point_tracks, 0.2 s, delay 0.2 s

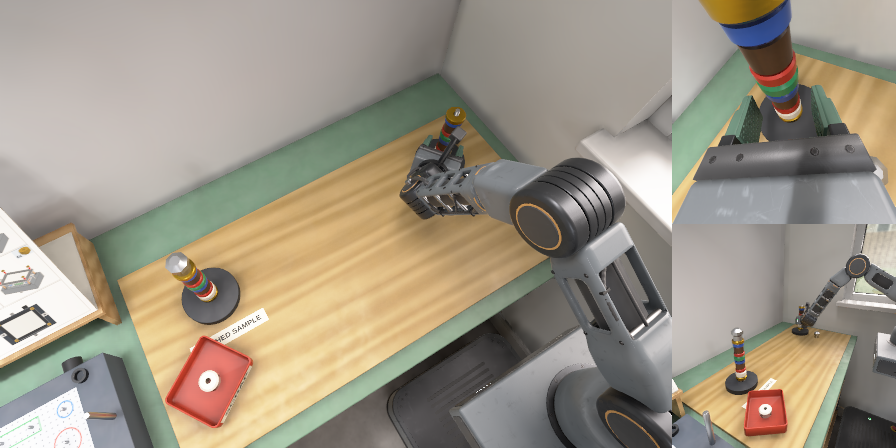R 244 -170 972, 38 -61 69, 91 36 -18, 62. Base. Camera 1717, -1 -42 -91
0: (429.9, 176.7, 0.889)
1: (424.7, 142.6, 0.980)
2: (459.0, 154.5, 0.965)
base: (0.000, 0.000, 0.000)

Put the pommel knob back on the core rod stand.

0: (434.9, 184.9, 0.856)
1: (425.9, 157.4, 0.960)
2: (460.9, 169.7, 0.946)
